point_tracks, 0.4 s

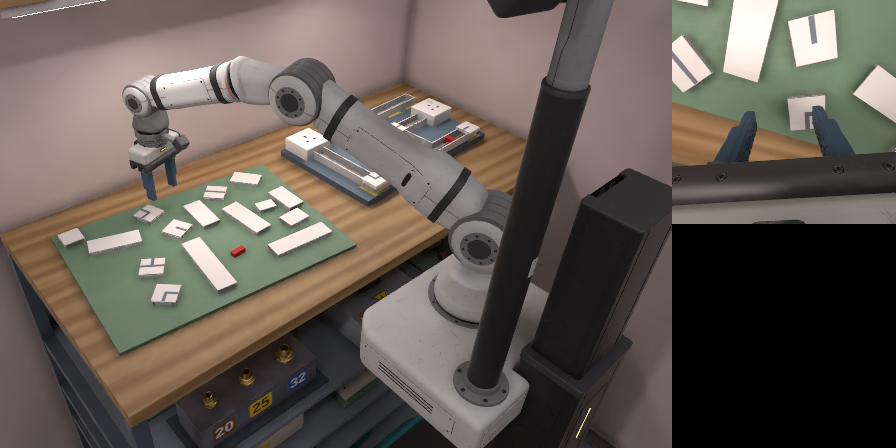R -392 -82 1367, -2 79 61, -48 52 -70, 56. Base. Camera 1744, 4 -79 -61
0: (152.6, 139.8, 1.294)
1: (172.3, 178.5, 1.394)
2: (149.3, 194.8, 1.341)
base: (0.000, 0.000, 0.000)

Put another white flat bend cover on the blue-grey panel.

0: (136.0, 145.7, 1.288)
1: (156.5, 184.1, 1.388)
2: (133.1, 200.8, 1.334)
